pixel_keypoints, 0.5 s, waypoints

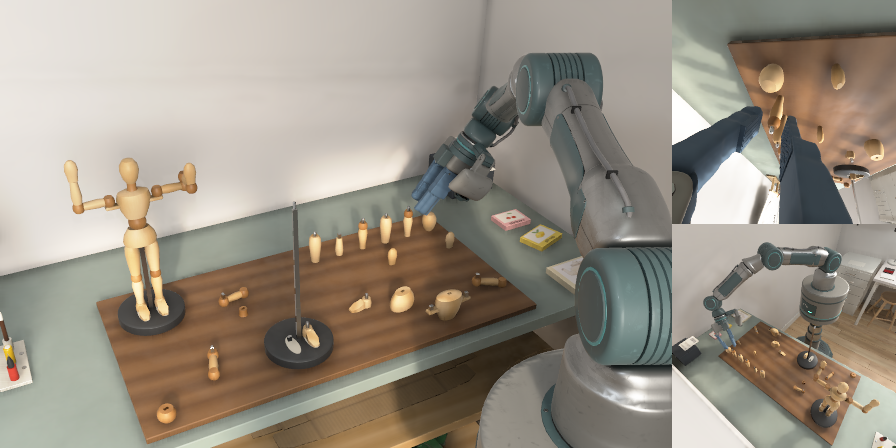R 183 -37 1534, -54 75 38, 12 51 -85, 28. Camera 844, 0 -86 -51

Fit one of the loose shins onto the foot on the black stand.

R607429512572486512576503512
